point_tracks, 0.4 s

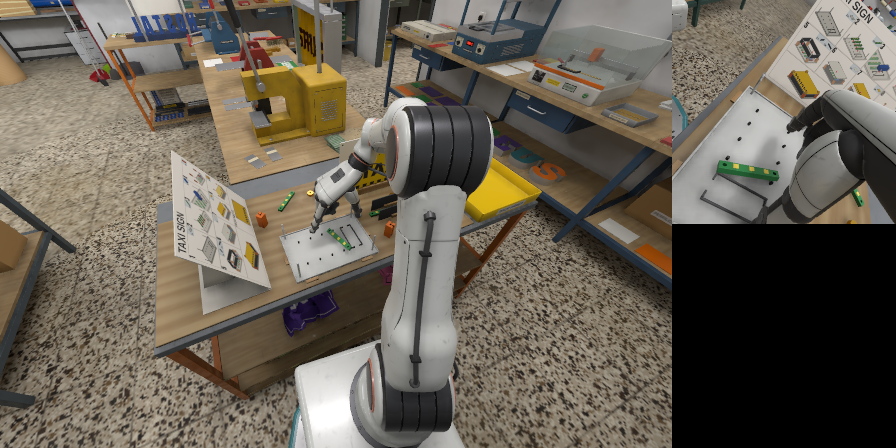R -1 -10 829, 0 66 75, -92 30 -26, 97, tips 22 -14 175, 23 146 177, 9 62 108, -14 57 94, -30 56 85. Base. Head -17 48. Camera 712, 0 -66 -75
0: (334.6, 192.0, 0.739)
1: (351.0, 214.6, 0.845)
2: (317.7, 225.5, 0.814)
3: (0.022, -0.014, 0.175)
4: (0.023, 0.146, 0.177)
5: (0.009, 0.062, 0.108)
6: (-0.014, 0.057, 0.094)
7: (-0.030, 0.056, 0.085)
base: (0.000, 0.000, 0.000)
head: (-0.294, 0.846)

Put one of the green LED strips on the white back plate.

0: (334.5, 192.8, 0.741)
1: (350.7, 215.1, 0.847)
2: (317.8, 226.5, 0.815)
3: (0.022, -0.012, 0.176)
4: (0.021, 0.144, 0.177)
5: (0.009, 0.062, 0.106)
